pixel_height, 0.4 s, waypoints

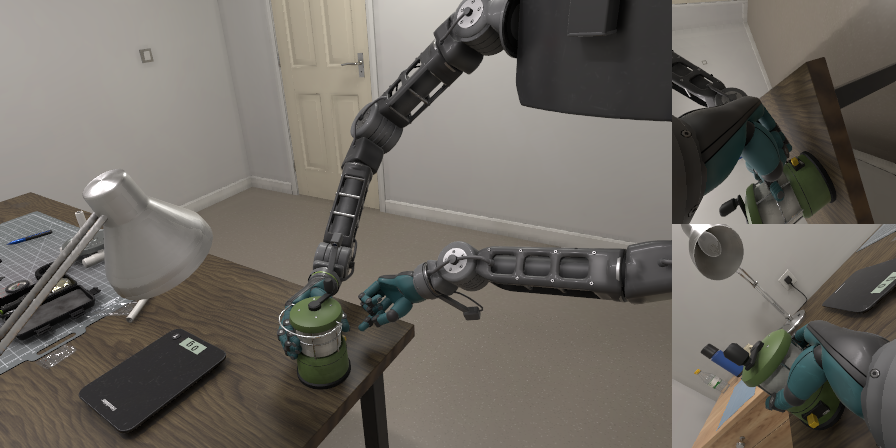R -80 505 653, 37 17 -91, -93 0 -38, 74, tips 15 2 124, 21 92 125, 4 90 125, -13 97 121. L -5 541 717, -82 46 -34, 26 -22 -94, 0, tips 21 -44 80, 18 -46 124, 6 -44 74, -10 -40 66. Base. Camera 589, -4 42 91, 99 10 0

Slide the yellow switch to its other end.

R319333085500500500485t502539495i499477499m500489499r500492501 L362325045499500501500t500499500i500498501m500500500r500500500 B500500500
